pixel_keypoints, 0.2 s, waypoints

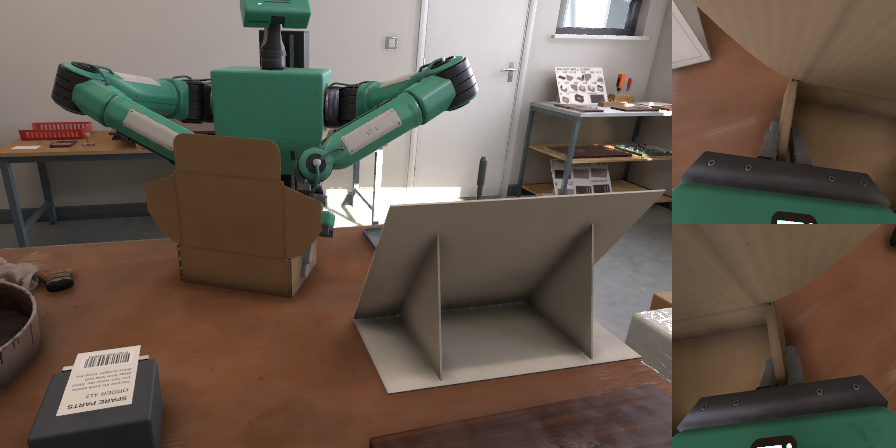R -289 75 1005, -14 99 -6, -97 -12 23, 9. L -75 91 952, -14 99 -9, -97 -11 22, 15. Base. Camera 1246, 2 -93 -37

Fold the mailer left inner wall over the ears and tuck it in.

R370472504366558501356555500 L472477498456566497470568499 B500500500
